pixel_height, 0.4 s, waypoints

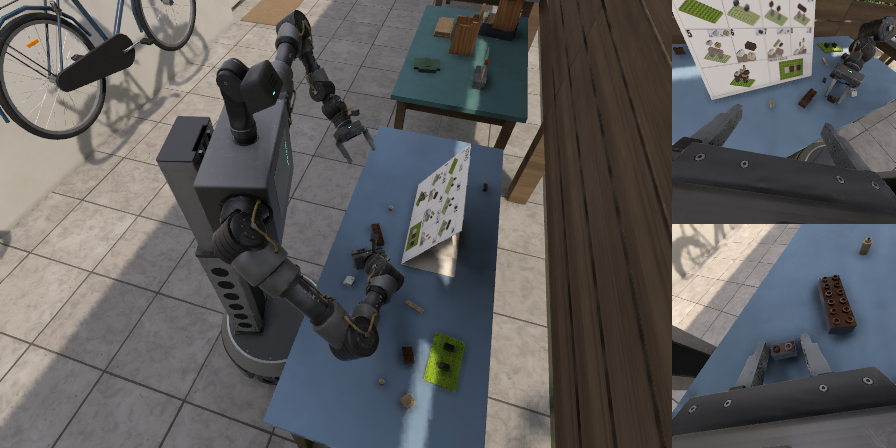R 92 1149 779, -21 62 75, 96 0 26, 45. L 98 969 1111, 52 53 -67, -79 0 -61, 110. Base. Camera 1170, 0 79 62, 100 0 0

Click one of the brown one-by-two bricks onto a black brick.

R360250019500500500476 L361153200500500500500
